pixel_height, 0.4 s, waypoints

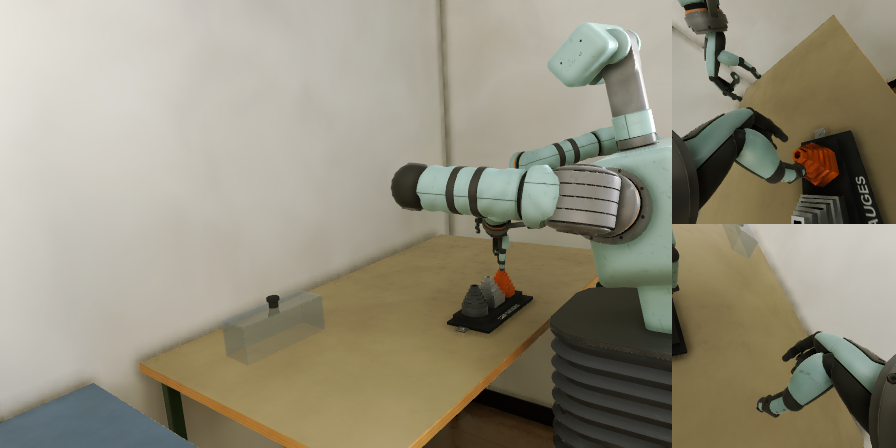R 413 359 1472, 0 100 0, -97 0 24, 41, tips 13 3 104, 13 75 105, 5 37 62. L 383 402 1287, 1 100 2, -20 2 -98, 25, tips 13 -13 105, 13 -66 106, 5 -36 62. Base. Camera 507, -2 20 98, 100 8 0

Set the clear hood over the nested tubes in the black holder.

R490228148500500500499t500500500i500500500m500500500 L488251136500495501501t500500500i500500500m500500500 B500500500
